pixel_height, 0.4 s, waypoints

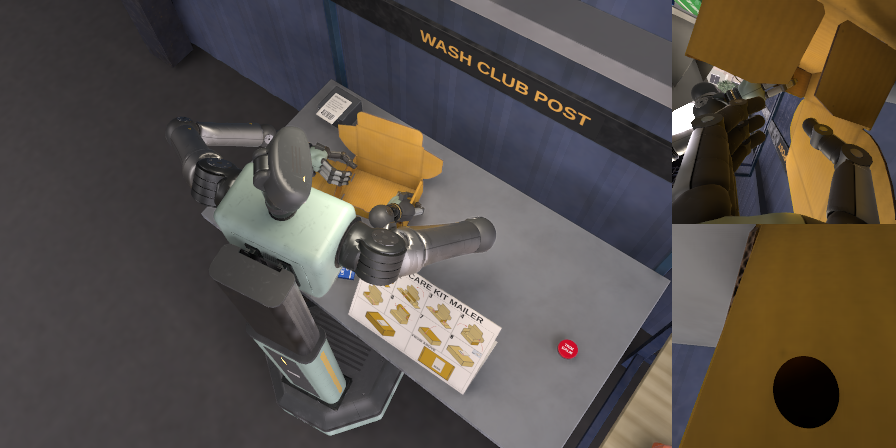R 60 1828 956, 47 71 53, -83 14 54, 5, tips 0 -5 144, 23 18 140, 0 17 142, -23 17 145. L -154 1752 1053, 88 24 -41, 34 30 89, 44, tips 0 31 145, 23 -30 147, 0 -30 147, -23 -30 147. Base. Camera 1864, -10 89 44, 99 11 0

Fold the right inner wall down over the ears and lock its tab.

R414203036500500500496t500510496i500497499m500495499r500495498 L348173094500500500501t500500500i500500500m500500500r500501500 B500500500
